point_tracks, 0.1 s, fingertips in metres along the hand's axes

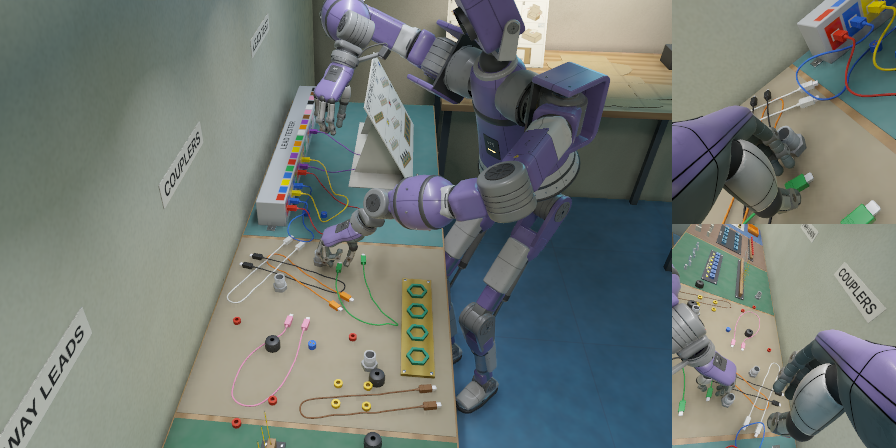R -3 -232 1354, 0 80 60, -57 49 -66, 23, tips 14 28 125, 24 66 125, 6 66 126, -10 41 66. L 6 91 1426, 0 80 60, 99 10 -14, 23, tips 15 -28 124, 24 -66 125, 6 -66 125, -10 -40 66. Base. Camera 966, -1 -80 -60
0: (334.0, 76.0, 1.282)
1: (338.9, 121.3, 1.368)
2: (328.6, 128.1, 1.340)
3 thumb: (0.014, 0.028, 0.125)
4 index: (0.024, 0.066, 0.125)
5 middle: (0.006, 0.066, 0.126)
6 ring: (-0.010, 0.041, 0.066)
10: (337.5, 221.2, 1.353)
11: (346.0, 260.8, 1.423)
12: (329.1, 258.9, 1.429)
13 thumb: (0.015, -0.028, 0.124)
14 index: (0.024, -0.066, 0.125)
15 middle: (0.006, -0.066, 0.125)
16 ring: (-0.010, -0.040, 0.066)
base: (0.000, 0.000, 0.000)

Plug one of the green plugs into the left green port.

3 thumb: (0.015, 0.029, 0.124)
4 index: (0.024, 0.065, 0.126)
10: (337.9, 225.1, 1.361)
11: (346.2, 264.4, 1.430)
12: (329.4, 262.4, 1.436)
14 index: (0.023, -0.066, 0.125)
15 middle: (0.007, -0.065, 0.125)
